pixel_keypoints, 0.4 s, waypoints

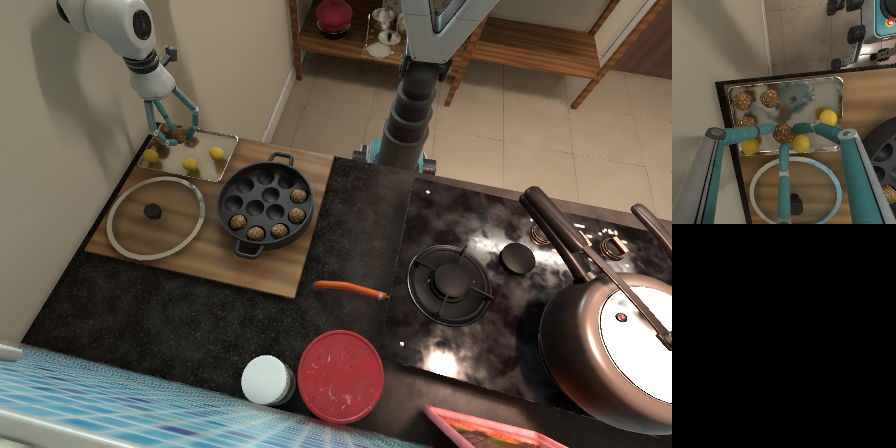R -389 -220 857, -7 45 89, 67 68 -29, 30, tips 0 -22 199, 18 11 199, -18 10 199. Base. Camera 759, 2 -46 -89

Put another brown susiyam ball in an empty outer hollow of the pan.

R389341456395391457406400466t500504499i495497498m505497499 B500500500
